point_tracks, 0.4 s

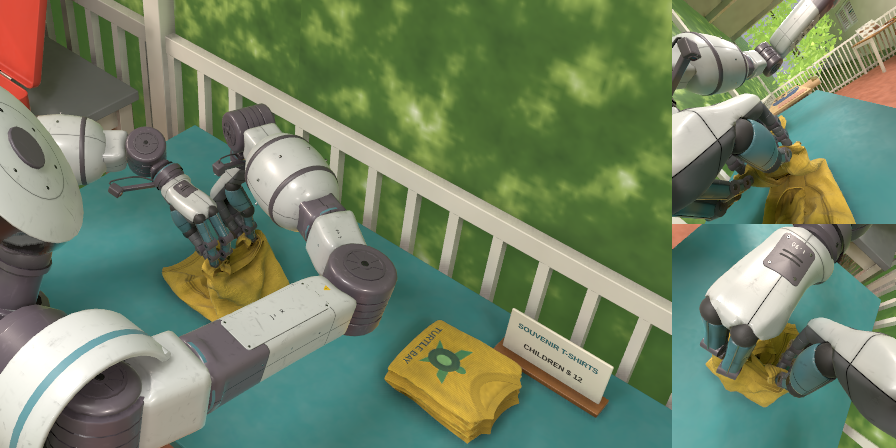R -182 20 1906, 34 88 33, -67 -2 74, 0, tips 24 49 152, 31 70 155, 6 69 154. L -247 64 1845, 33 88 34, -68 -3 74, 0, tips 23 -52 151, 31 -71 155, 6 -68 153. Base. Camera 1414, 6 -75 -66
0: (224.7, 180.5, 1.866)
1: (249.6, 232.7, 1.898)
2: (243.7, 232.4, 1.913)
3: (0.024, 0.049, 0.152)
4: (0.031, 0.070, 0.155)
5: (0.006, 0.069, 0.154)
10: (188.5, 201.5, 1.804)
11: (208.4, 254.8, 1.852)
12: (214.1, 255.3, 1.837)
13: (0.023, -0.052, 0.151)
14: (0.031, -0.071, 0.155)
15: (0.006, -0.068, 0.153)
base: (0.000, 0.000, 0.000)

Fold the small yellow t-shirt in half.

0: (220.0, 182.2, 1.880)
1: (245.7, 233.9, 1.910)
2: (240.1, 233.8, 1.925)
3: (0.025, 0.071, 0.143)
4: (0.030, 0.054, 0.148)
5: (0.006, 0.062, 0.151)
10: (184.3, 202.9, 1.819)
11: (205.1, 255.9, 1.864)
12: (210.8, 256.2, 1.850)
13: (0.024, -0.070, 0.144)
14: (0.029, -0.054, 0.148)
15: (0.006, -0.062, 0.150)
